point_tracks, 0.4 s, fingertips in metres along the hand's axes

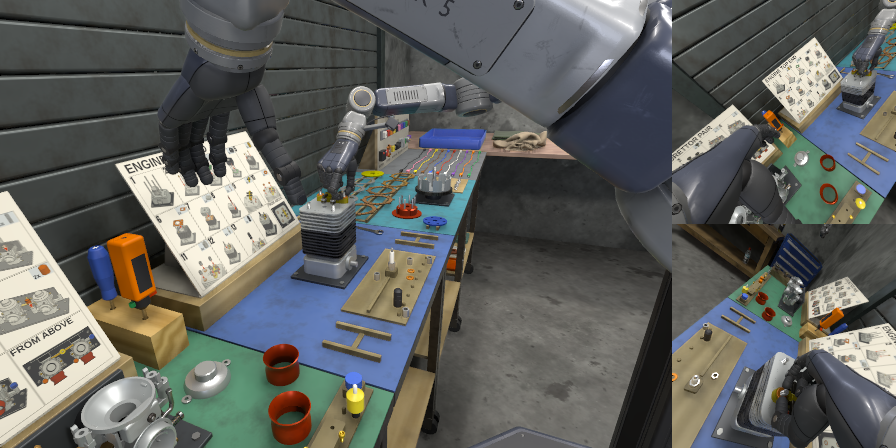R 15 -60 906, 4 93 37, -56 33 -76, 5, tips 18 32 107, 19 59 107, 7 45 64, -10 42 58, -22 41 53. L -85 -39 377, 16 86 48, 72 23 -65, 96, tips 15 23 117, 21 -117 118, 4 -117 119, -13 -117 115, -28 -115 94. Base. Camera 457, -4 -93 -37
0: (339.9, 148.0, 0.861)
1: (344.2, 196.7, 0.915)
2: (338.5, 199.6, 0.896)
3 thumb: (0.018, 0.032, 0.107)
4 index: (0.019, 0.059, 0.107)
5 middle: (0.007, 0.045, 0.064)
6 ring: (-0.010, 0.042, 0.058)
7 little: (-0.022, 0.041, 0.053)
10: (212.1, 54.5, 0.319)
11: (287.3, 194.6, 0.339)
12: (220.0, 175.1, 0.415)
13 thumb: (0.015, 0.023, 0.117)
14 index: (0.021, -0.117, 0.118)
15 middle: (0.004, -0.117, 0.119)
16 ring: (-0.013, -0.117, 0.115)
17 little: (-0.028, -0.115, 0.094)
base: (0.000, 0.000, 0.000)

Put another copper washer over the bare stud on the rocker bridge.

0: (339.6, 147.8, 0.861)
1: (344.0, 196.5, 0.915)
2: (338.4, 199.4, 0.896)
3 thumb: (0.018, 0.031, 0.107)
4 index: (0.019, 0.060, 0.107)
6 ring: (-0.010, 0.042, 0.057)
7 little: (-0.021, 0.040, 0.053)
10: (212.0, 54.6, 0.319)
11: (287.1, 194.7, 0.339)
12: (219.9, 175.2, 0.415)
14 index: (0.022, -0.117, 0.118)
15 middle: (0.003, -0.117, 0.118)
